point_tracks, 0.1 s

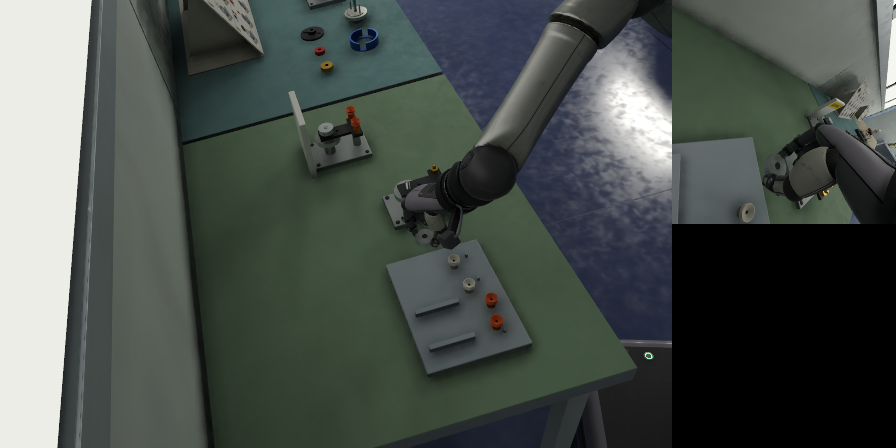R 137 18 941, 15 66 74, -74 -42 52, 13, tips 13 21 104, 12 56 105, 6 37 55, -8 34 49. Base. Camera 817, -15 -66 -74
0: (420.1, 179.7, 0.853)
1: (432.1, 239.4, 0.933)
2: (414.7, 230.3, 0.950)
3: (0.013, 0.021, 0.104)
4: (0.012, 0.056, 0.105)
5: (0.006, 0.037, 0.055)
6: (-0.008, 0.034, 0.049)
base: (0.000, 0.000, 0.000)

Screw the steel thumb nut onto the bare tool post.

0: (410.8, 142.5, 0.883)
1: (420.0, 201.8, 0.966)
2: (409.8, 196.8, 0.976)
3: (0.014, 0.038, 0.100)
4: (0.015, 0.039, 0.100)
5: (0.006, 0.037, 0.053)
6: (-0.008, 0.035, 0.047)
